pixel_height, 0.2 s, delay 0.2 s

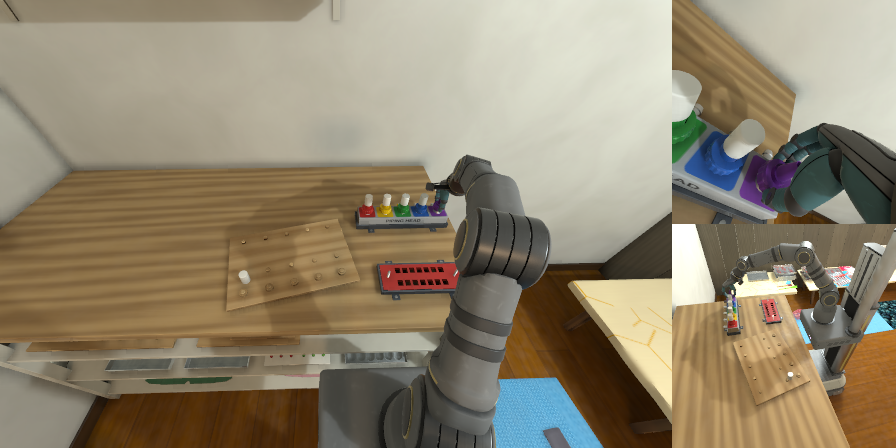R 323 513 584, -1 100 -2, 25 2 97, 27, tips 11 19 104, 20 58 106, 5 59 105. Base. Camera 583, 0 72 70, 100 0 0

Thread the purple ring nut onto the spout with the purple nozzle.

R439203073501621498485t504518495i498488497m500491497 B500500500
